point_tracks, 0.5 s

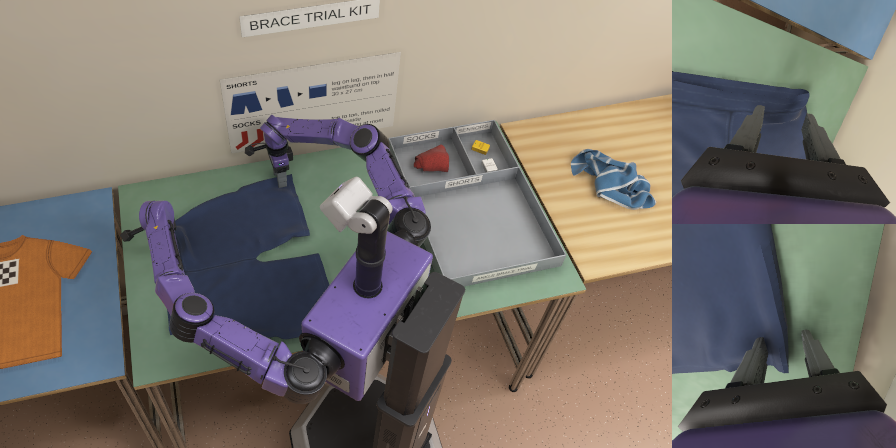R -183 -152 2306, 1 65 76, -30 -72 62, 49. L -505 33 2018, -20 26 95, -26 -94 20, 54. Base. Camera 1770, 1 -60 -80
0: (276.5, 149.8, 2.215)
1: (281.7, 183.8, 2.284)
2: (276.5, 169.4, 2.328)
10: (157.3, 223.7, 1.904)
11: (156.3, 222.2, 2.026)
12: (161.6, 246.8, 2.010)
base: (0.000, 0.000, 0.000)

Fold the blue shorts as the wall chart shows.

0: (276.4, 151.0, 2.220)
1: (281.9, 185.0, 2.289)
2: (276.6, 170.7, 2.333)
10: (157.2, 223.7, 1.904)
11: (156.3, 222.2, 2.025)
12: (161.6, 246.8, 2.010)
